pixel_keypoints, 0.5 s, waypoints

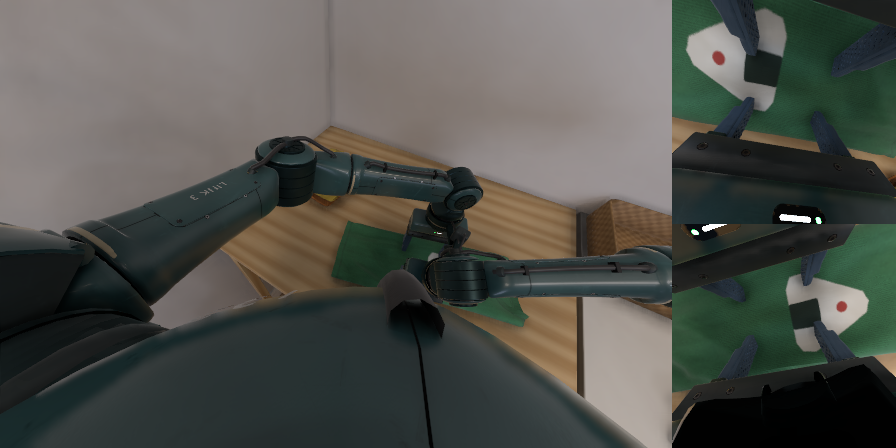R 202 120 521, 13 20 97, 96 22 -17, 80. L 220 65 565, 0 61 79, -96 -22 17, 80. Base. Head 14 53. Camera 1276, 0 -61 -79

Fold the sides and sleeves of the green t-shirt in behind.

R600581513563570510606586509 L602496509 B500500500
